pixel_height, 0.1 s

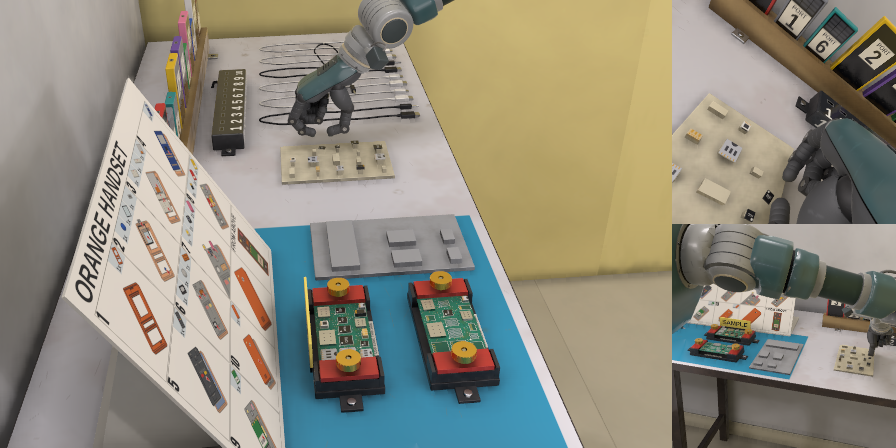R -38 590 1191, -1 100 0, -100 -1 -2, 7, tips 17 31 106, 18 63 108, 6 44 75, -10 40 66, -22 39 60. Base. Camera 616, -1 54 84, 100 2 0

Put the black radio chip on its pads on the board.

R320140019500500501499t500500500i499499500m500500499r500500499l501500499 B500500500
